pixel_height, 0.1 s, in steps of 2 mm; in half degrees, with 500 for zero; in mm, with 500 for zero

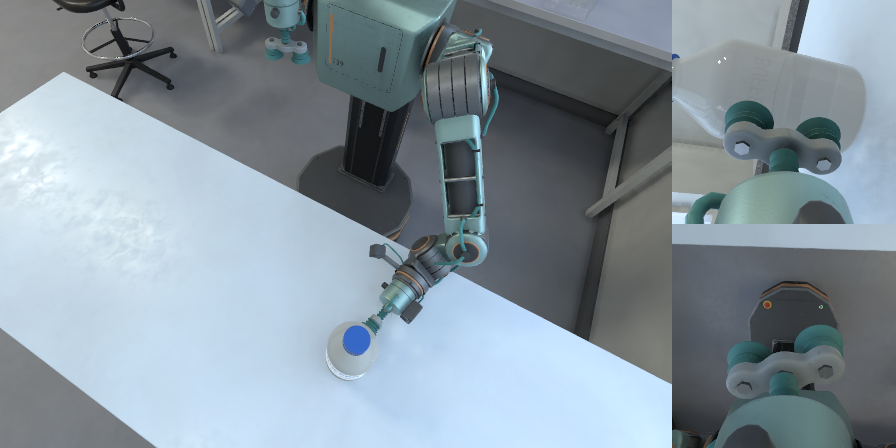R -63 378 535, 4 100 -6, -97 5 23, 40. L 89 627 133, -68 9 -73, 6 100 6, 0. Camera 1589, 4 87 49, 100 -5 0

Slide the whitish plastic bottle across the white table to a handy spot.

R287056605 L365333481500500500500
